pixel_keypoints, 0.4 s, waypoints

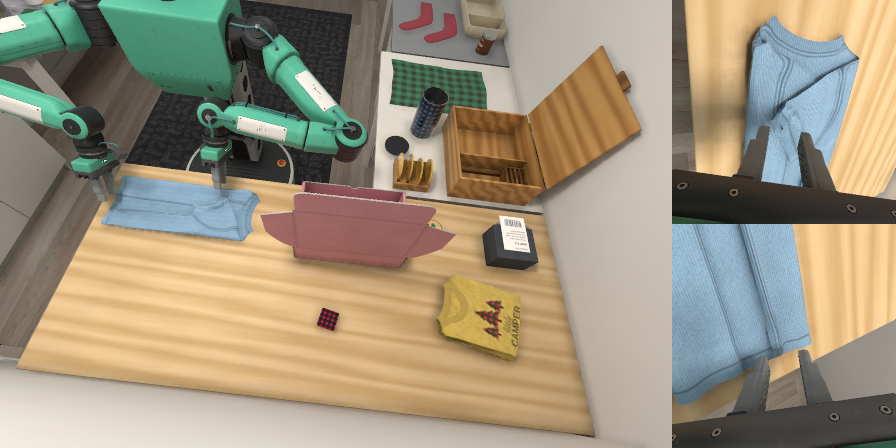R -669 -88 919, -11 82 55, -8 55 -83, 31. L -353 -127 956, -13 82 55, -9 55 -83, 30. Base. Camera 888, 7 -46 -89

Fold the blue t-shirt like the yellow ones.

R249397458275444476257461473 L367367464366431474378417478 B500500500
